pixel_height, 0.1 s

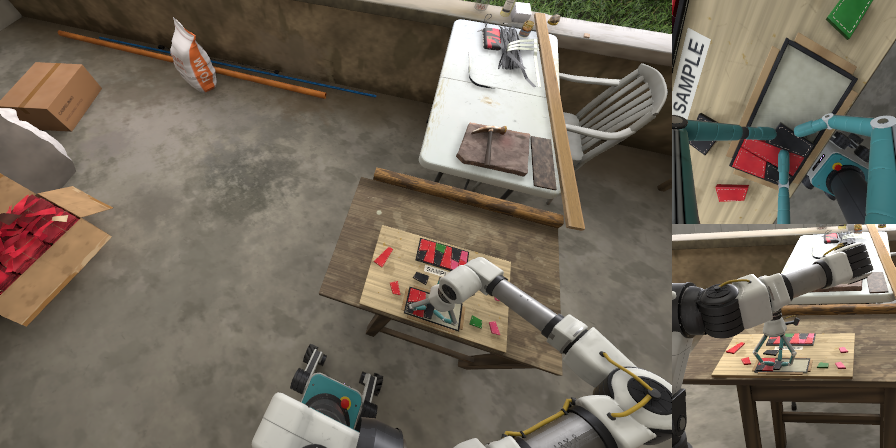R 320 1024 199, 0 100 -1, -38 -1 -93, 29, tips 0 -18 166, 19 10 168, -19 11 167. Base. Camera 1025, -1 89 46, 100 1 0

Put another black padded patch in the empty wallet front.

R427308002500500500485t500502499i494498498m505498498 B500500500
